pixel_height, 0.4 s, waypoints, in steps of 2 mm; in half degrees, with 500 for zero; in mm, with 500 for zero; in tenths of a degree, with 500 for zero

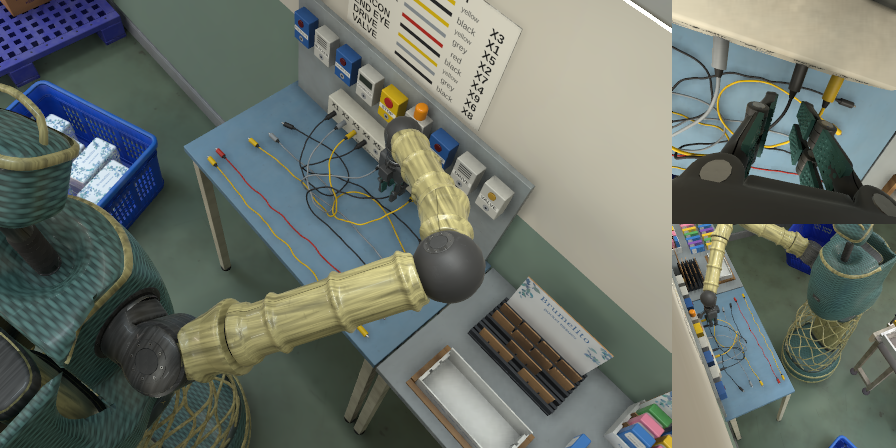R 225 1271 831, 4 100 2, 65 -1 -76, 27. Base. Camera 2272, 5 87 49, 100 -6 0

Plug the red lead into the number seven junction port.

R341168508499463500509 B500500500
